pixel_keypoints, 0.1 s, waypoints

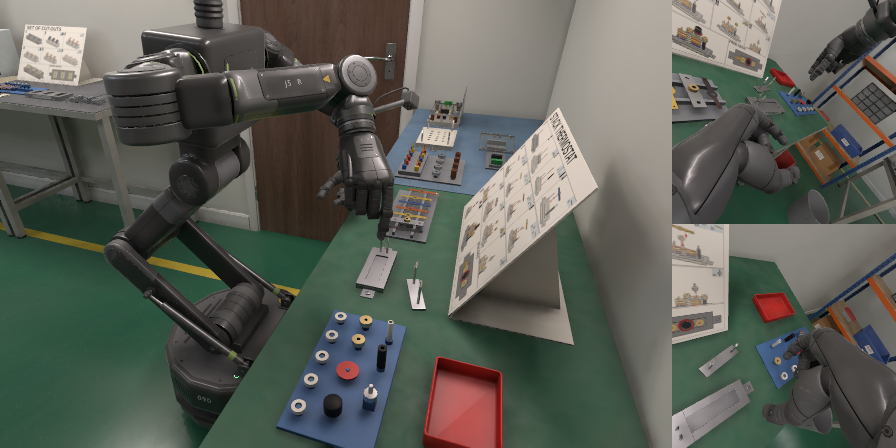R 60 -8 699, -2 87 50, 26 49 -83, 46, tips 15 5 124, 15 88 126, 6 43 74, -10 40 66, -21 39 60. L -13 -58 947, -67 53 -52, -73 -35 59, 19, tips 15 -23 125, 15 -71 125, 6 -44 74, -10 -40 66, -21 -39 60. Base. Camera 491, 1 -87 -50

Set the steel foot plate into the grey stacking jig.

R586447538575525536581560530t500500500i500500500m500500501r500500501l500500500 L527423500486455502501465498t500500500i499500500m500500501r500499500l500500500 B500500500
